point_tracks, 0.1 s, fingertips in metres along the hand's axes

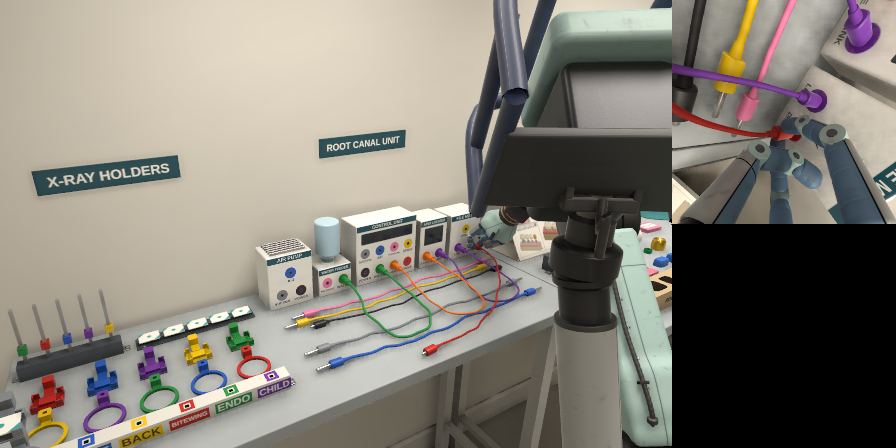R 401 59 1260, -29 52 81, -37 -84 40, 19, tips 0 28 101, 12 -2 143, -13 -1 144. Base. Camera 553, -2 -93 -36
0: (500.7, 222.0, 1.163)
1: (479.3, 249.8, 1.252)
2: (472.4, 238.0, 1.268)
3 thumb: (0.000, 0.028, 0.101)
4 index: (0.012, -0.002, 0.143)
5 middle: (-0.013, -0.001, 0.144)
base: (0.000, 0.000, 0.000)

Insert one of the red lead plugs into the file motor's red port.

0: (499.4, 221.6, 1.166)
1: (476.8, 247.1, 1.258)
2: (472.6, 239.7, 1.268)
4 index: (-0.008, -0.002, 0.133)
5 middle: (0.007, -0.002, 0.134)
